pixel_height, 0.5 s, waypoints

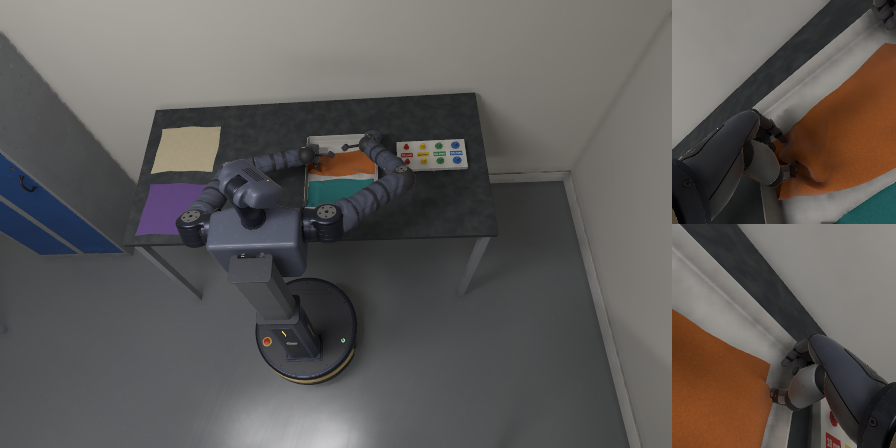R 7 1712 1270, 18 98 8, 2 -9 100, 22, tips 14 21 125, 15 73 125, 6 43 75, -10 40 66, -22 39 60. L -248 1711 1211, 0 100 0, -2 0 -100, 22, tips 15 -21 125, 15 -72 125, 6 -44 74, -10 -40 66, -21 -39 60. Base. Camera 1734, -8 88 46, 100 9 0

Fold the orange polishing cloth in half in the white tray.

R372150021500500500501t501499500i501500500m499500500r500500500l500500500 L316161022500500500484t500490500i500510500m500501499r500500500l500500500 B500500500
